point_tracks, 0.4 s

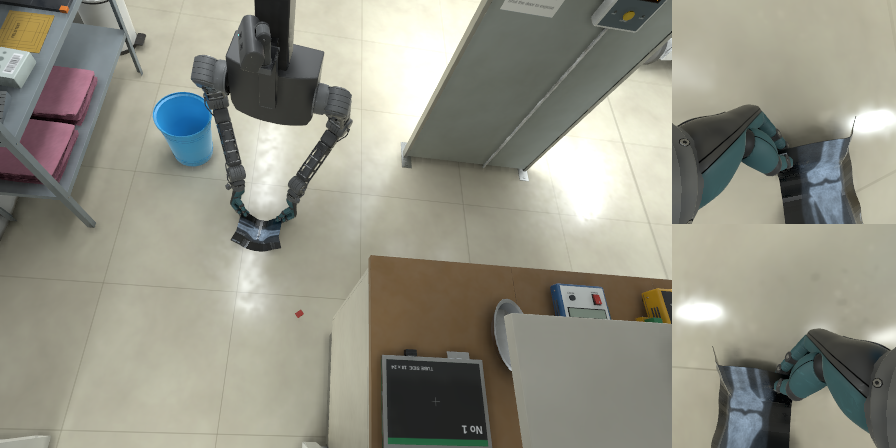R -463 -48 2012, 48 85 21, -69 21 70, 0, tips 16 39 124, 24 49 125, 5 49 126, -12 48 122. L -289 -17 2028, -80 58 13, -45 -45 -77, 0, tips 15 -40 124, 21 -50 125, 4 -51 125, -13 -49 121. Base. Camera 1910, 15 -41 -90
0: (230.6, 192.9, 1.987)
1: (244.3, 213.1, 2.005)
2: (242.2, 214.0, 2.019)
3: (0.016, 0.039, 0.124)
4: (0.024, 0.049, 0.125)
5: (0.005, 0.049, 0.126)
6: (-0.012, 0.048, 0.122)
10: (296.8, 205.7, 2.012)
11: (277.0, 218.7, 2.020)
12: (279.2, 220.5, 2.035)
13: (0.015, -0.040, 0.124)
14: (0.021, -0.050, 0.125)
15: (0.004, -0.051, 0.125)
16: (-0.013, -0.049, 0.121)
base: (0.000, 0.000, 0.000)

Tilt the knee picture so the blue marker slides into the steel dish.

0: (230.6, 192.8, 1.987)
1: (244.7, 212.9, 2.003)
2: (241.8, 214.1, 2.022)
3: (0.015, 0.031, 0.124)
4: (0.023, 0.059, 0.125)
5: (0.005, 0.059, 0.126)
6: (-0.011, 0.055, 0.121)
10: (296.8, 205.7, 2.012)
11: (276.5, 218.3, 2.017)
12: (279.7, 220.8, 2.039)
13: (0.015, -0.031, 0.124)
14: (0.021, -0.060, 0.126)
15: (0.003, -0.060, 0.125)
16: (-0.013, -0.057, 0.121)
